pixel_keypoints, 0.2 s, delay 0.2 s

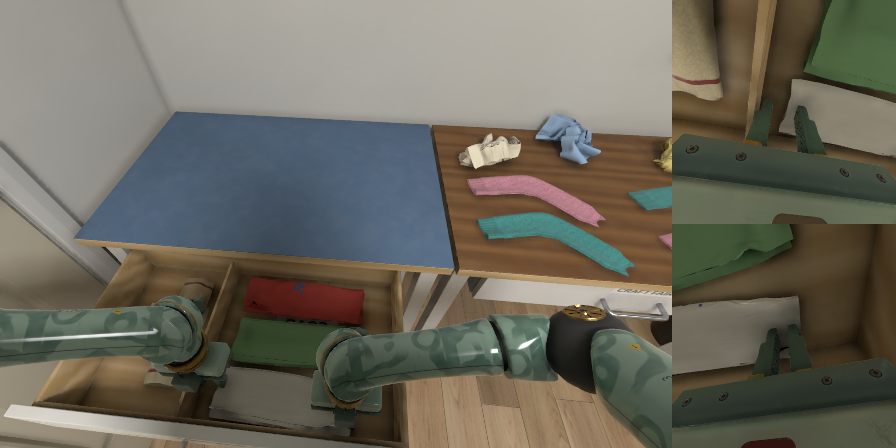R 16 349 568, -1 74 67, 100 6 -6, 13. L -237 298 587, 2 71 71, 100 4 -7, 28. Base. Head 5 50. Camera 1315, 0 -64 -77

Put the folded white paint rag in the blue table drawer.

R510742502499778501517781501 L352688484389729486361726487 B500500500
